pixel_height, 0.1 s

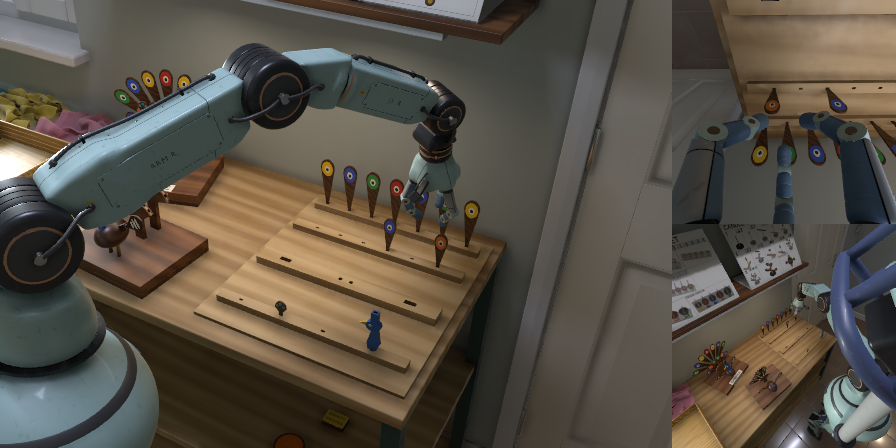R 216 760 1184, 10 97 20, -53 -12 84, 42, tips 0 -29 146, 25 14 146, -25 15 147. Base. Camera 919, 2 56 83, 100 -3 0

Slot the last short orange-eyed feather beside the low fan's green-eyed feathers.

R441221135500499499499t500500500i500500500m500501500 B500500500
